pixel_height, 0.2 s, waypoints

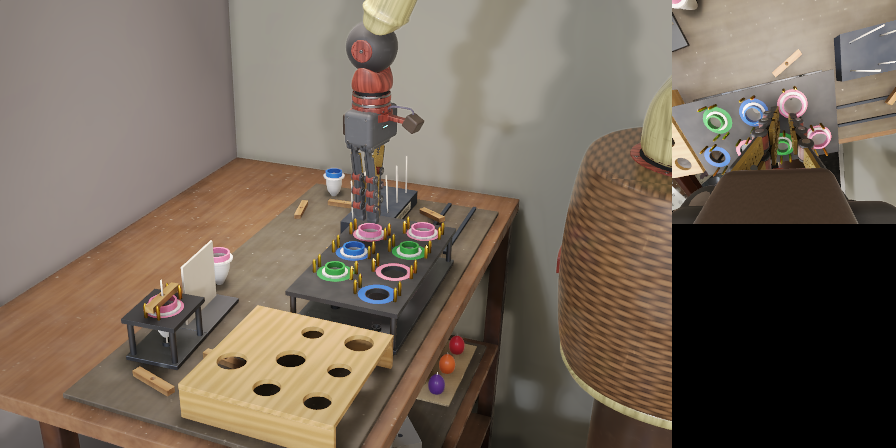R 59 547 1270, 1 100 0, 55 0 84, 15. Base. Camera 687, 0 41 91, 100 0 0

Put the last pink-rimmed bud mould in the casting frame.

R337208139500514500500 B500500500
